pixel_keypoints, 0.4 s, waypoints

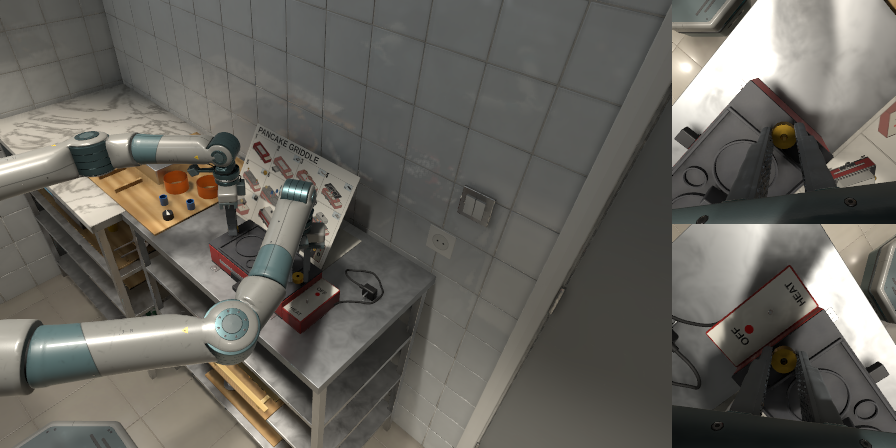R -99 135 1200, -5 76 64, -100 -2 -6, 29. L -297 10 1331, -5 76 65, -17 -65 74, 27. Base. Camera 981, 5 -76 -65

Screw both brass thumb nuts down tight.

R461525500473576501450576500 L393454500397494504398514497 B500500500
